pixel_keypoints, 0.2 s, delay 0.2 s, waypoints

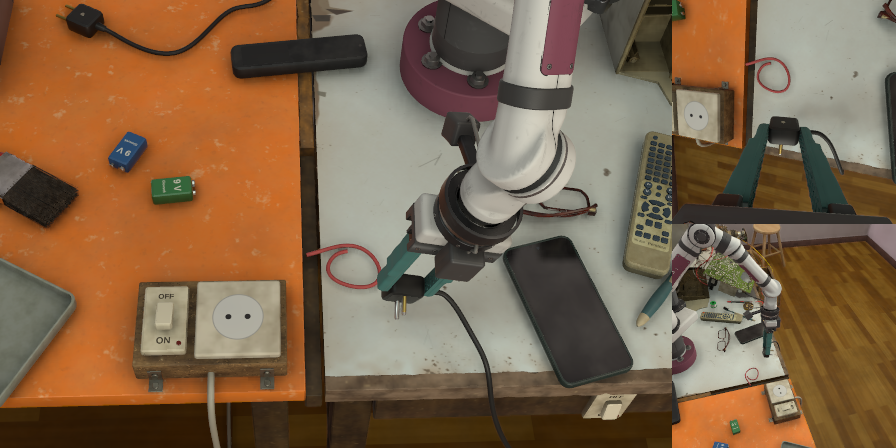R 71 55 911, -29 44 85, 96 14 26, 35. Camera 874, 3 -55 -83

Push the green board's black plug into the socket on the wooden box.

R617520477537574480555573475
